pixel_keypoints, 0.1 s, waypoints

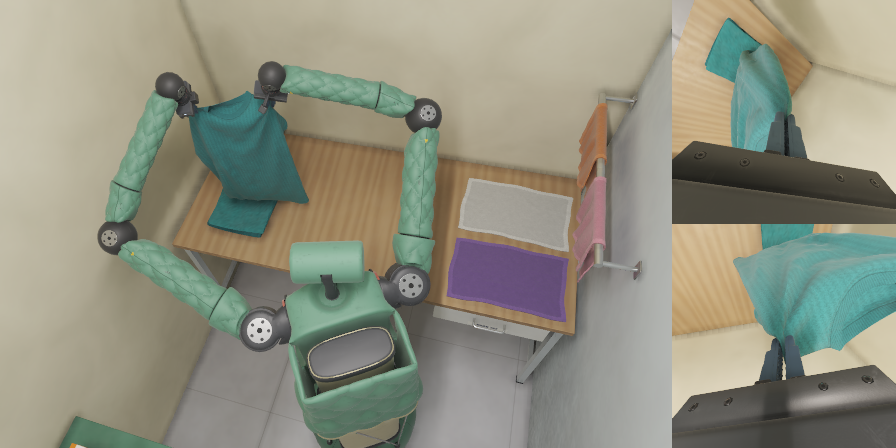R -232 -428 1763, -15 17 97, -99 -10 -13, 6. L -499 -403 1751, 7 11 99, -16 -98 12, 2. Base. Camera 2698, -10 -53 -84

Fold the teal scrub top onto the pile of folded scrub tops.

R443275484446298486435297484 L350300473363313475364319476 B500500500
